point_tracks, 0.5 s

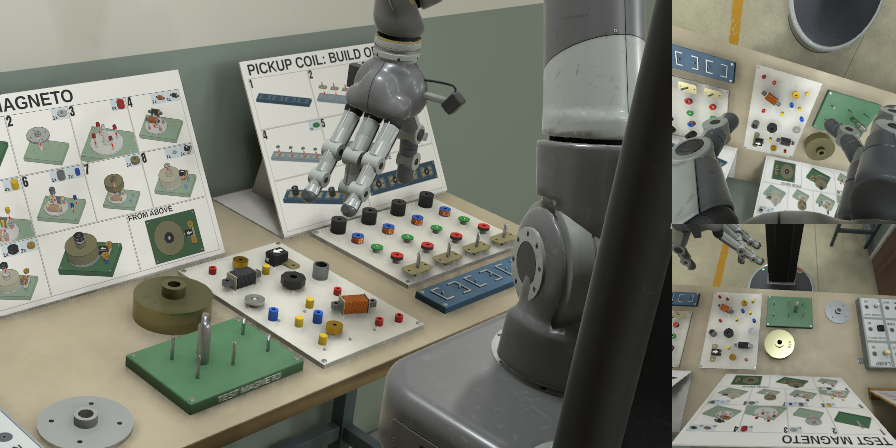R 57 -56 1514, -11 91 40, -55 28 -79, 119, tips 0 -75 176, 30 122 160, 0 67 178, -30 122 160. Camera 778, 11 -91 -40
0: (389.0, 97.2, 1.465)
1: (402.9, 169.2, 1.568)
2: (349.8, 195.2, 1.459)
3: (0.000, -0.075, 0.176)
4: (0.030, 0.122, 0.160)
5: (0.000, 0.067, 0.178)
6: (-0.030, 0.122, 0.160)

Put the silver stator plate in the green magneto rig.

0: (298.7, 154.3, 1.393)
1: (299.6, 226.3, 1.488)
2: (278.1, 256.9, 1.396)
3: (0.000, -0.060, 0.175)
4: (0.030, 0.125, 0.156)
5: (0.000, 0.044, 0.174)
6: (-0.030, 0.125, 0.156)
